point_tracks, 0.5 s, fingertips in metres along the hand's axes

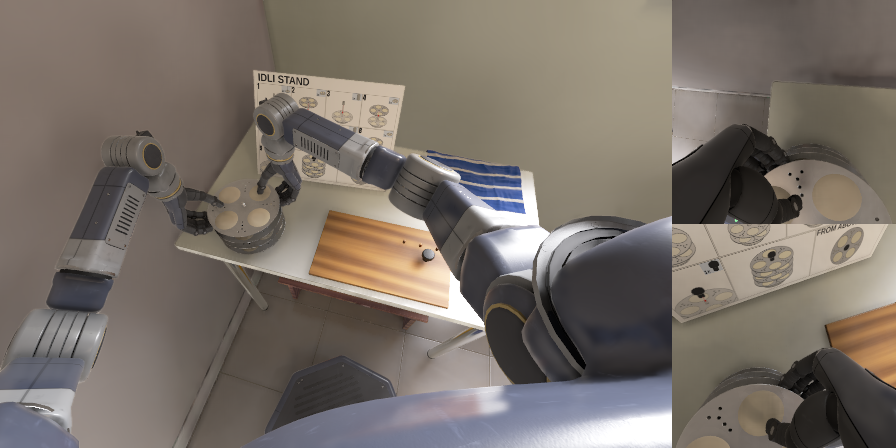R -174 -83 735, -65 58 50, 67 13 73, 26, tips 15 26 125, 21 67 126, 5 67 125, -12 68 121, -27 70 109. L -302 -34 703, 59 10 80, 66 -63 -41, 27, tips 15 -26 125, 21 -68 125, 4 -67 125, -12 -68 121, -28 -70 109. Base. Camera 710, 0 -53 -85
0: (294.5, 158.8, 0.675)
1: (259.9, 188.9, 0.718)
2: (275.1, 192.7, 0.752)
3 thumb: (0.015, 0.026, 0.125)
4 index: (0.021, 0.067, 0.126)
5 middle: (0.005, 0.067, 0.125)
6 ring: (-0.012, 0.068, 0.121)
7 little: (-0.027, 0.070, 0.109)
10: (159.9, 201.1, 0.607)
11: (217.3, 202.9, 0.693)
12: (208.2, 215.2, 0.712)
13 thumb: (0.015, -0.026, 0.125)
14 index: (0.021, -0.068, 0.125)
15 middle: (0.004, -0.067, 0.125)
16 ring: (-0.012, -0.068, 0.121)
17 little: (-0.028, -0.070, 0.109)
base: (0.000, 0.000, 0.000)

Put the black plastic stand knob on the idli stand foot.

0: (300.2, 158.5, 0.683)
1: (265.9, 188.6, 0.726)
2: (280.5, 192.3, 0.760)
4 index: (0.021, 0.067, 0.125)
6 ring: (-0.012, 0.068, 0.122)
7 little: (-0.028, 0.069, 0.109)
10: (154.3, 205.0, 0.608)
11: (212.1, 206.4, 0.695)
12: (203.2, 218.6, 0.714)
14 index: (0.021, -0.067, 0.125)
16 ring: (-0.012, -0.067, 0.121)
17 little: (-0.028, -0.069, 0.109)
